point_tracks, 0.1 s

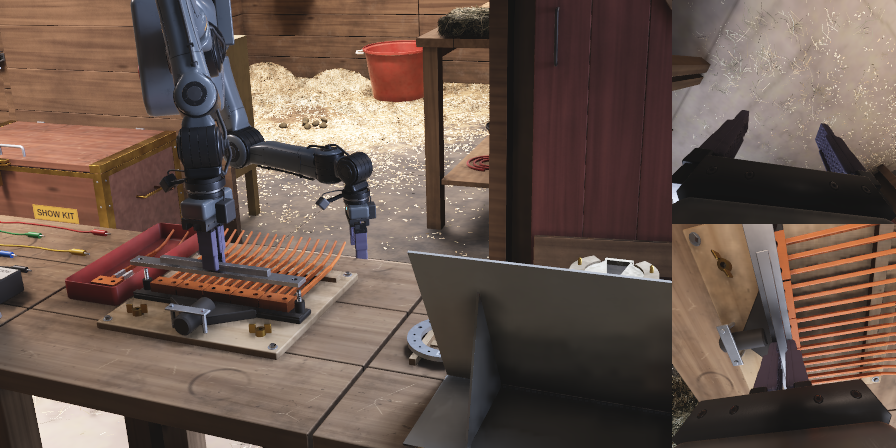R -214 64 1596, 6 94 35, 41 -34 85, 11. L 57 59 2291, 6 93 35, -11 -34 93, 94. Base. Camera 1561, -6 -93 -35
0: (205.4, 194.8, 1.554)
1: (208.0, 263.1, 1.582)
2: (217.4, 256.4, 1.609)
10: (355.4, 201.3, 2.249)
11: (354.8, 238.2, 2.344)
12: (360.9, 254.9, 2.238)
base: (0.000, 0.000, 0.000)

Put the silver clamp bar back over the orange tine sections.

0: (208.8, 196.5, 1.565)
1: (213.1, 263.1, 1.598)
2: (219.1, 258.7, 1.615)
10: (355.5, 201.4, 2.249)
11: (354.9, 238.3, 2.344)
12: (360.9, 255.0, 2.238)
